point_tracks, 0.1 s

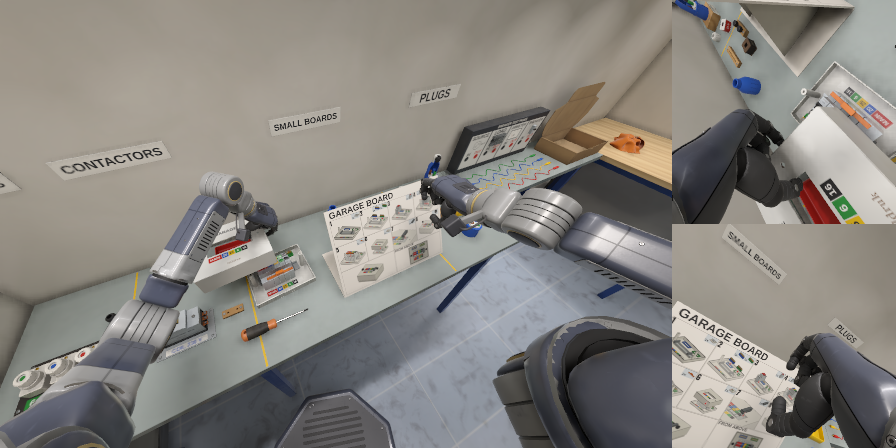R 218 -36 546, -11 34 93, -27 -91 30, 23, tips 17 20 107, 16 73 108, 7 43 74, -10 40 66, -21 39 59. L -238 32 708, -43 52 74, -83 10 -55, 27, tips 16 -17 124, 16 -73 125, 7 -45 63, -10 -42 56, -22 -42 51. Base. Camera 725, 0 -67 -74
0: (456.5, 182.3, 0.434)
1: (429.7, 216.0, 0.540)
2: (422.7, 199.9, 0.553)
3: (0.017, 0.020, 0.107)
4: (0.016, 0.073, 0.108)
5: (0.007, 0.043, 0.074)
6: (-0.010, 0.040, 0.066)
7: (-0.021, 0.039, 0.059)
10: (266.5, 211.8, 0.620)
11: (250.6, 234.3, 0.695)
12: (266.0, 232.5, 0.721)
13: (0.016, -0.017, 0.124)
14: (0.016, -0.073, 0.125)
15: (0.007, -0.045, 0.063)
16: (-0.010, -0.042, 0.056)
17: (-0.022, -0.042, 0.051)
base: (0.000, 0.000, 0.000)

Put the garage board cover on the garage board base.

0: (456.7, 182.4, 0.434)
1: (429.8, 216.1, 0.539)
2: (422.7, 199.9, 0.553)
4: (0.016, 0.074, 0.108)
5: (0.007, 0.043, 0.073)
10: (286.3, 208.1, 0.628)
11: (270.8, 230.5, 0.707)
12: (280.7, 229.4, 0.725)
13: (0.015, -0.032, 0.122)
14: (0.017, -0.057, 0.122)
16: (-0.010, -0.043, 0.056)
17: (-0.021, -0.042, 0.051)
